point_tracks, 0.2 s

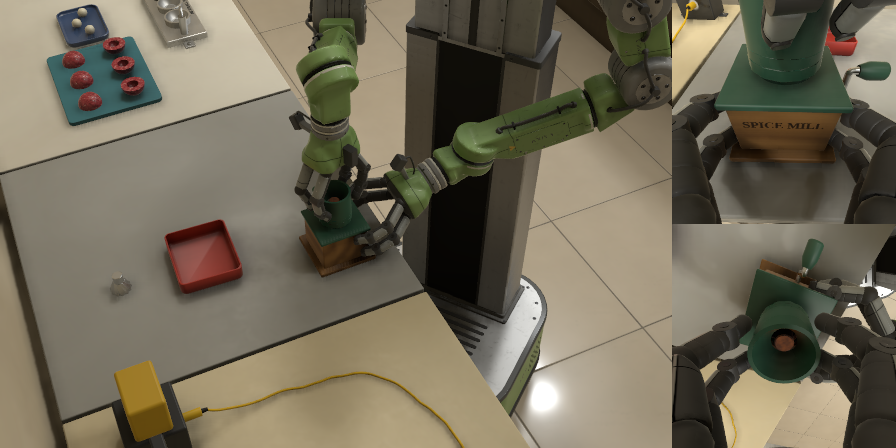R -4 -43 1525, 3 70 71, 70 -52 48, 52, tips 19 -34 147, 18 34 147, -18 34 146, -18 -35 146. L 29 4 1592, -84 54 0, -41 -64 65, 77, tips 18 46 146, 18 -47 146, -18 -47 146, -18 46 146. Base. Camera 2002, -4 -70 -71
0: (329.8, 142.3, 1.440)
1: (317.3, 208.3, 1.508)
2: (347.6, 186.2, 1.543)
3: (0.019, -0.034, 0.147)
4: (0.018, 0.034, 0.147)
5: (-0.018, 0.034, 0.146)
6: (-0.018, -0.035, 0.146)
10: (409.5, 188.4, 1.592)
11: (340.2, 208.0, 1.624)
12: (363.6, 243.5, 1.560)
13: (0.018, 0.046, 0.146)
14: (0.018, -0.047, 0.146)
15: (-0.018, -0.047, 0.146)
16: (-0.018, 0.046, 0.146)
base: (0.000, 0.000, 0.000)

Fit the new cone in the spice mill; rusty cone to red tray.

0: (330.1, 142.0, 1.439)
1: (312.2, 202.0, 1.518)
2: (353.3, 191.5, 1.532)
3: (0.019, -0.034, 0.146)
4: (0.018, 0.034, 0.146)
6: (-0.018, -0.035, 0.147)
10: (409.5, 188.1, 1.592)
11: (341.9, 210.3, 1.618)
12: (361.8, 240.4, 1.565)
13: (0.018, 0.008, 0.138)
14: (0.016, 0.010, 0.126)
15: (-0.020, 0.010, 0.126)
16: (-0.020, -0.010, 0.127)
